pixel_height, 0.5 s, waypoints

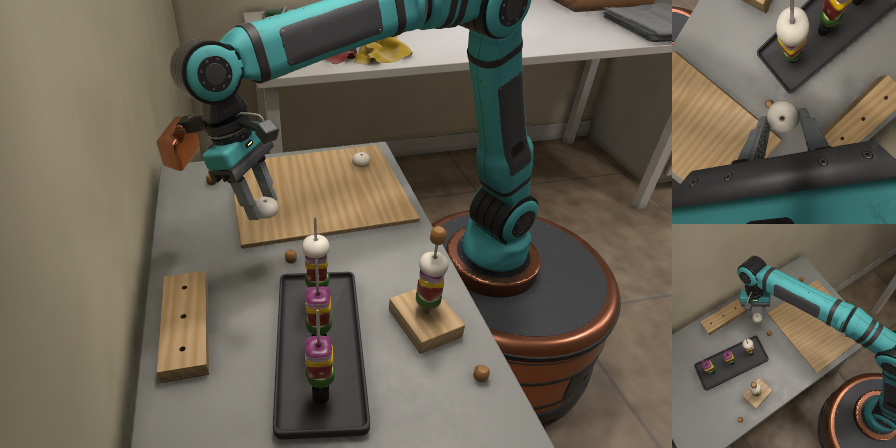R -123 505 683, 27 95 -12, -41 0 -91, 42. Camera 660, 0 63 78, 100 0 0

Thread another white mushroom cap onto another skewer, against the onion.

R279227201499463499494
